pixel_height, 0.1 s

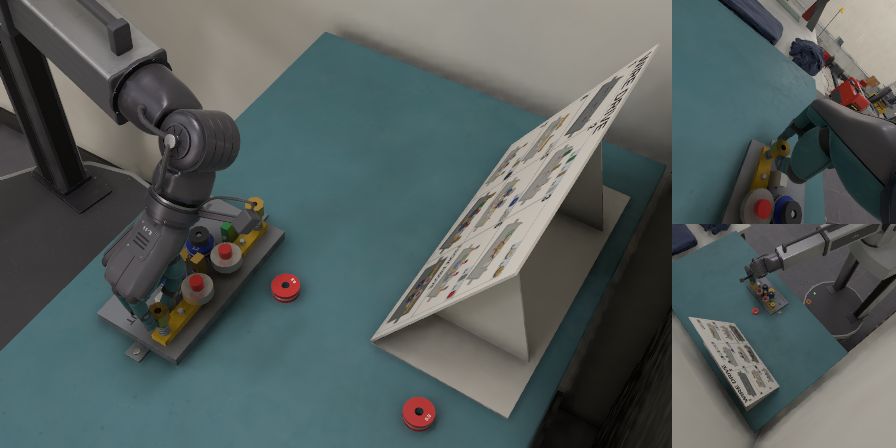R -208 819 532, 1 100 0, -69 0 -72, 1, tips 8 32 121, 18 64 123, 7 32 69, -8 29 65, -16 31 56. Base. Camera 890, 1 77 63, 100 -1 0

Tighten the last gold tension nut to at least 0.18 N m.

R157311072501513501499t517533482i503467487m500500500r500500499l501500501 B500500500
